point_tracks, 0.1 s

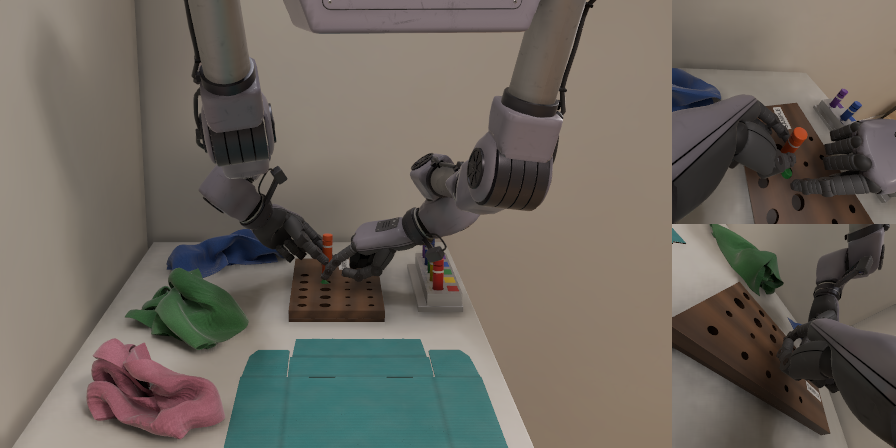R 44 102 1607, -25 79 56, -95 -31 1, 0, tips 32 78 94, 26 110 121, 5 40 64, -11 38 59, -27 36 54. L -22 60 1638, 71 70 -5, -14 7 -99, 4, tips 15 -34 124, 22 -60 125, 5 -45 63, -12 -43 56, -28 -40 51. Base. Camera 533, 0 -97 -25
0: (379.2, 227.4, 1.540)
1: (365.5, 283.2, 1.607)
2: (354.6, 279.7, 1.607)
3: (0.032, 0.078, 0.094)
4: (0.026, 0.110, 0.121)
5: (0.005, 0.040, 0.064)
6: (-0.011, 0.038, 0.059)
7: (-0.027, 0.036, 0.054)
10: (275.0, 209.5, 1.644)
11: (321.6, 257.4, 1.626)
12: (323.7, 255.9, 1.650)
13: (0.015, -0.034, 0.124)
14: (0.022, -0.060, 0.125)
15: (0.005, -0.045, 0.063)
16: (-0.012, -0.043, 0.056)
17: (-0.028, -0.040, 0.051)
base: (0.000, 0.000, 0.000)

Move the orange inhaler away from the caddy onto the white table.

0: (379.2, 227.4, 1.540)
1: (365.4, 283.3, 1.607)
2: (354.6, 279.7, 1.607)
6: (-0.011, 0.037, 0.059)
7: (-0.027, 0.037, 0.054)
10: (275.2, 208.4, 1.644)
11: (322.0, 256.1, 1.628)
12: (323.8, 254.9, 1.647)
13: (0.018, -0.045, 0.121)
14: (0.021, -0.049, 0.122)
15: (0.005, -0.044, 0.063)
17: (-0.027, -0.040, 0.051)
